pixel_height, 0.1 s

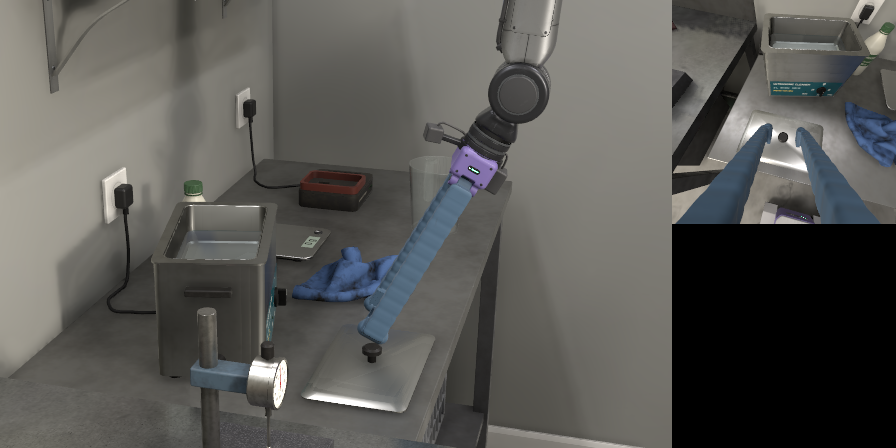R 75 699 1474, -46 89 7, 14 0 99, 62. Camera 794, 0 35 94, 100 -1 0

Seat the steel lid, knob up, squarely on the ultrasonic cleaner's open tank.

R378315091500500500500
